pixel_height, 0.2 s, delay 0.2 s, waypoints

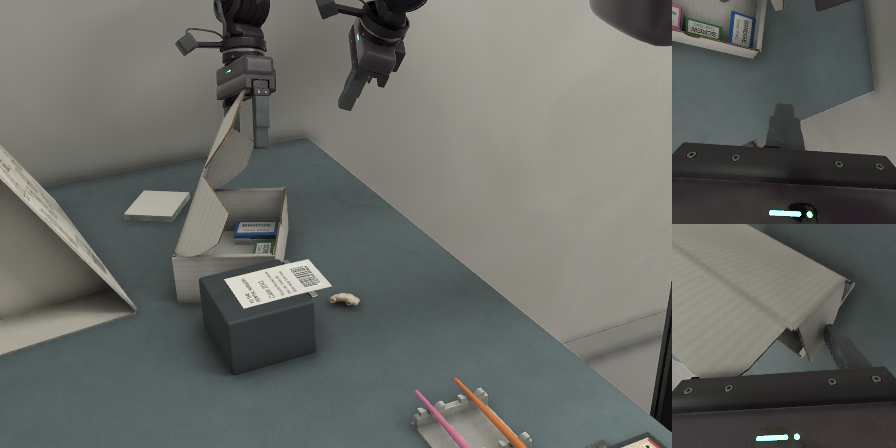R -146 461 1188, 1 88 -47, -51 41 76, 90. L 4 408 1218, -38 88 28, -4 -32 95, 0. Base. Camera 614, -1 45 89, 100 3 0

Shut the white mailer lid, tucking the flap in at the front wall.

R246186097499495494499 L344102202499501508500 B501500500
